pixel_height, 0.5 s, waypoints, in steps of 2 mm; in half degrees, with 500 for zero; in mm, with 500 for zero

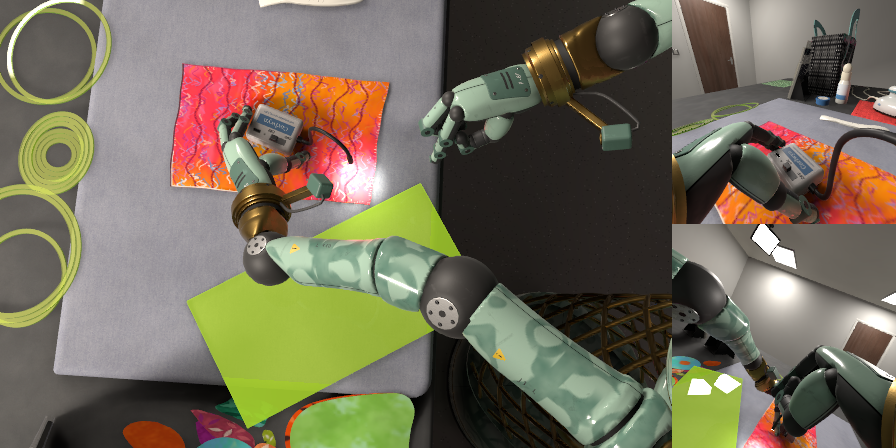R 116 737 218, -43 80 -42, -89 -46 2, 0, tips 18 37 68, 14 41 105, 5 37 62. L -61 895 287, 39 70 60, 82 4 -58, 77, tips 12 5 104, 18 -85 106, 4 -84 105. Camera 1803, 2 98 19, 100 -2 0

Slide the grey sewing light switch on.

R438153533t500500500i500500500m500500501 L267137467500500500499t501499500i500499500m500500500
